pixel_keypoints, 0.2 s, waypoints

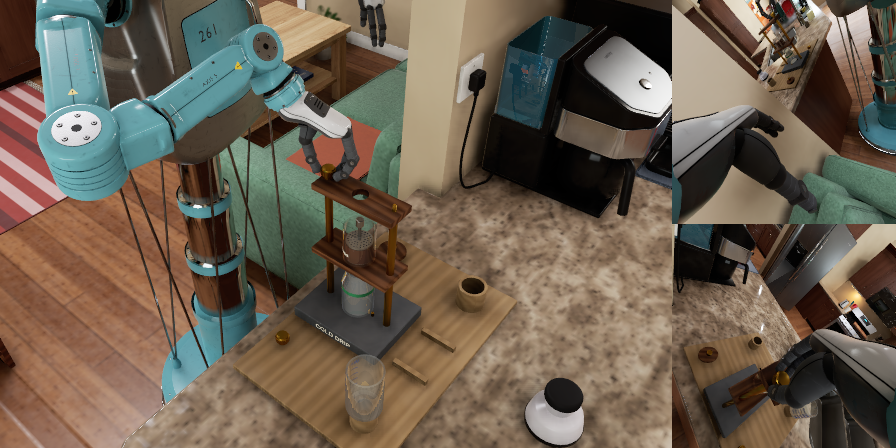R -14 -93 1028, 0 76 66, 97 16 -19, 22, tips 15 29 124, 21 66 125, 3 66 125. L 87 -490 1608, 1 75 66, -26 -64 73, 96, tips 15 12 123, 21 -106 124, 4 -106 125. Base. Camera 938, -1 -75 -66

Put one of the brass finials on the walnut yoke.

R489318499475416493505412506t499497500i500503500m500503500 L534146500 B500500500
